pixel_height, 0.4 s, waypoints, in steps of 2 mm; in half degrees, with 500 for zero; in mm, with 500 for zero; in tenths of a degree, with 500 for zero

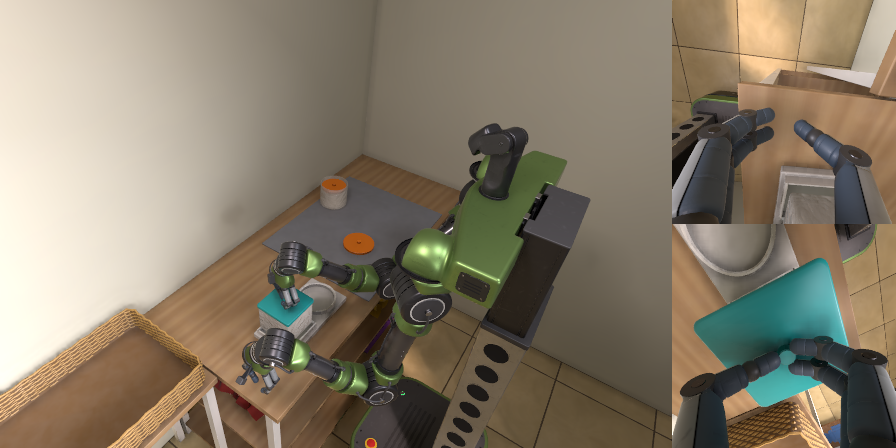R -109 1048 909, 5 100 -7, 57 -8 -82, 8, tips 0 -12 128, 12 14 131, -12 11 131. L -157 1126 677, 0 100 0, -84 0 55, 21, tips 0 20 145, 12 -18 146, -12 -18 146. Base. Camera 2009, 3 63 78, 100 -5 0

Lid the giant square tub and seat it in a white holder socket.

R284306467500500500492t500506497i500494497m500495497 L260381442500500500499t500500500i500500500m500499500 B500500500
